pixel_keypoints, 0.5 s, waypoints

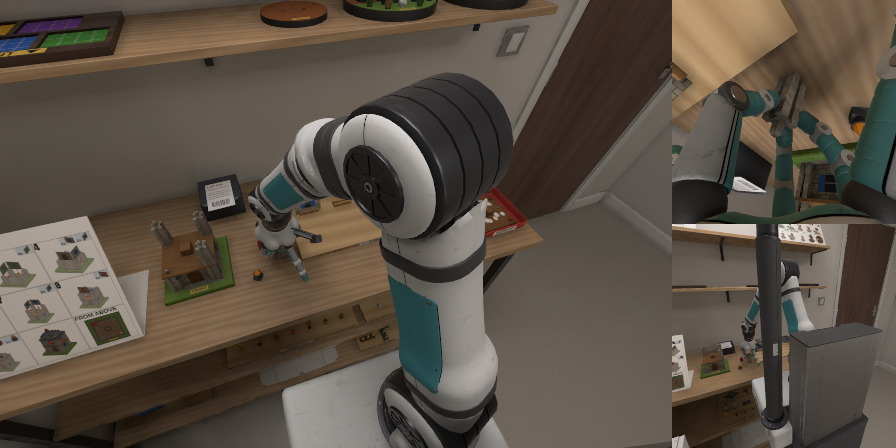R -151 52 820, -10 40 91, -94 26 -22, 24, tips 0 -20 147, 112 -37 129, 11 16 147, -12 16 147, -112 -36 129. Base. Head -18 49. Camera 716, 0 -65 -76

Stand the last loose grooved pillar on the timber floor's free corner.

R427485436437512443427517447t500513494i488504509m495493495r504492495l511504509 B501501500 E501500
